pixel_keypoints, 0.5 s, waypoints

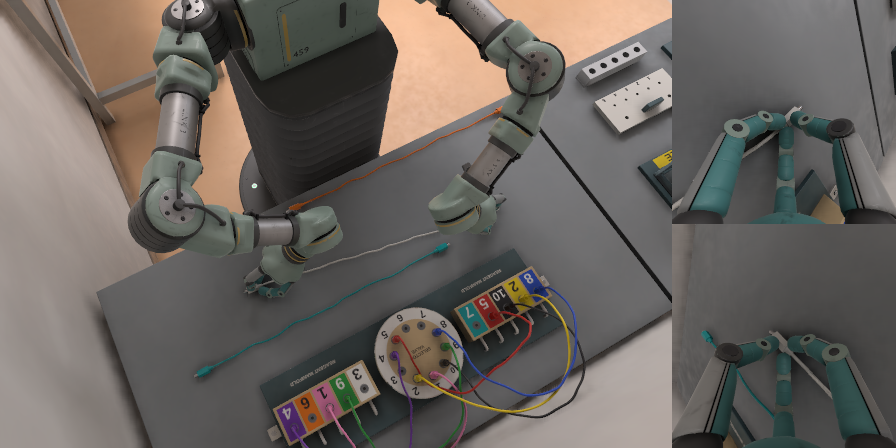R -167 132 1051, -57 51 64, 71 -8 69, 13, tips 0 -15 147, 12 6 146, -12 7 146. L 349 -28 1116, 54 -2 84, 68 -58 -45, 7, tips 0 17 147, 8 -1 143, -9 -2 143. Base. Camera 1868, 0 -35 -94

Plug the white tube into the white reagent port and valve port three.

R450551504419591508426588500t500500500i482490488m518491489 L634481501653477502646484500t500497499i488502493m513503492 B500500500
